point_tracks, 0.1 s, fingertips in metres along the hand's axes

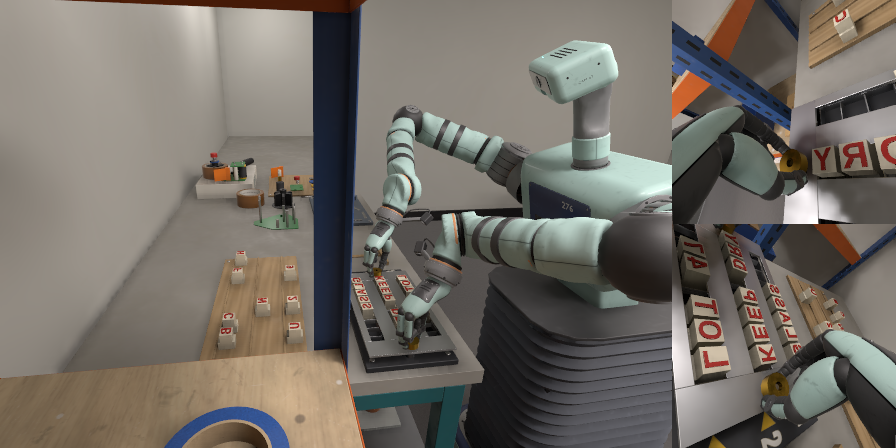R 96 110 891, -1 93 38, -70 26 -66, 11, tips 13 23 104, 13 57 105, 5 36 61. L 133 202 660, -1 93 37, 73 -25 64, 11, tips 13 -23 104, 12 -56 105, 6 -37 61. Base. Camera 470, 2 -93 -37
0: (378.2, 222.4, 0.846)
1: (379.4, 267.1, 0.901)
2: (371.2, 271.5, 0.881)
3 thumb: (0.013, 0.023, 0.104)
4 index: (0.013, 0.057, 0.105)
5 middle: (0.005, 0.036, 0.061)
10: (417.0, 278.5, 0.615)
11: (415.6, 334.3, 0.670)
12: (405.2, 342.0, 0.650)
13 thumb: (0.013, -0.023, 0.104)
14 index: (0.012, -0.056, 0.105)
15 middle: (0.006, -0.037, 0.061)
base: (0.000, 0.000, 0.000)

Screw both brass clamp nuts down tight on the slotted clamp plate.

0: (378.2, 222.3, 0.845)
1: (379.3, 268.6, 0.893)
2: (371.6, 270.0, 0.887)
3 thumb: (0.016, 0.044, 0.096)
4 index: (0.017, 0.033, 0.095)
5 middle: (0.005, 0.036, 0.058)
10: (417.8, 279.3, 0.614)
11: (416.3, 337.6, 0.662)
12: (406.1, 339.8, 0.657)
13 thumb: (0.016, -0.052, 0.091)
14 index: (0.018, -0.026, 0.091)
15 middle: (0.006, -0.037, 0.058)
